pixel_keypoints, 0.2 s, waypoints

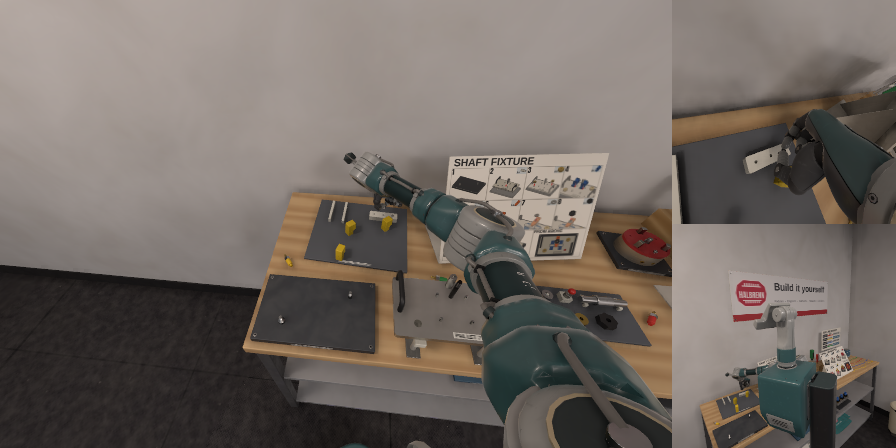R 158 -52 868, 0 68 74, 83 -41 37, 0, tips 18 36 106, 19 55 107, 7 45 63, -10 43 56, -22 42 51. Base. Head -20 47. Camera 662, 0 -68 -73

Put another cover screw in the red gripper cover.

R555422485t501506497i501494497m500500501r500500500l500500500
